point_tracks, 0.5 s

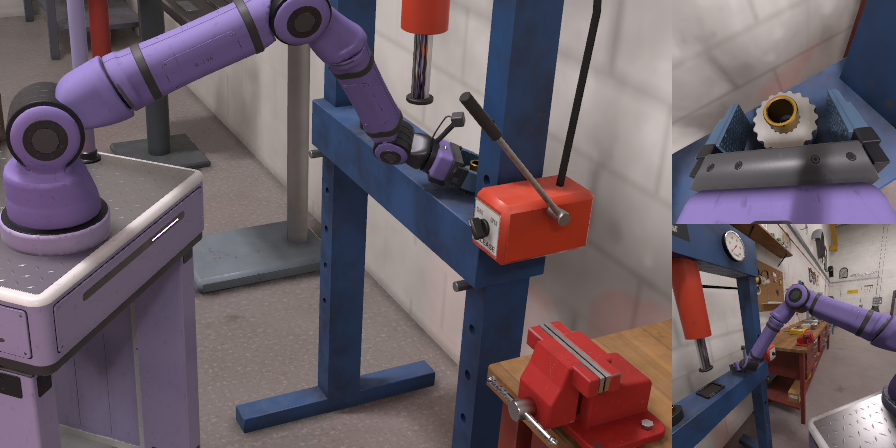R 290 -103 2121, 93 33 18, 1 46 -89, 94. Camera 877, 3 -90 -44
0: (423.7, 152.4, 2.099)
1: (473.9, 161.2, 2.171)
2: (481.1, 184.6, 2.070)

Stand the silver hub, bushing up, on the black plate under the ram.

0: (423.9, 152.2, 2.099)
1: (476.0, 167.6, 2.142)
2: (479.0, 177.5, 2.099)
